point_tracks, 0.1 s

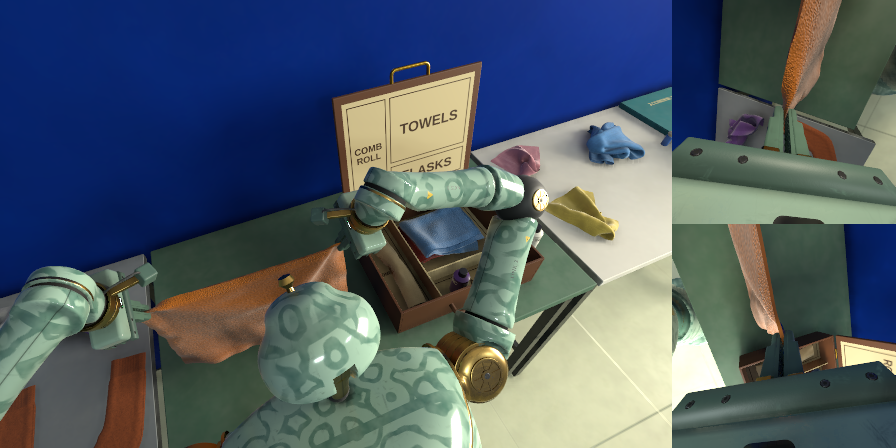R 13 38 766, -29 40 87, -36 -89 29, 3. L -346 159 683, 3 29 96, 37 89 -28, 4. Base. Camera 924, -5 -66 -75
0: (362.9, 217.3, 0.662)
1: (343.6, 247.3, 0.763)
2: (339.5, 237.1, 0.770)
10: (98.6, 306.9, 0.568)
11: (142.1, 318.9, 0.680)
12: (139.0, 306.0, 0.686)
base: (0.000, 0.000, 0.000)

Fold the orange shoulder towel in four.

0: (363.6, 220.6, 0.666)
1: (344.7, 250.4, 0.766)
2: (341.0, 241.5, 0.772)
10: (100.3, 310.4, 0.572)
11: (143.2, 322.8, 0.682)
12: (140.4, 310.3, 0.689)
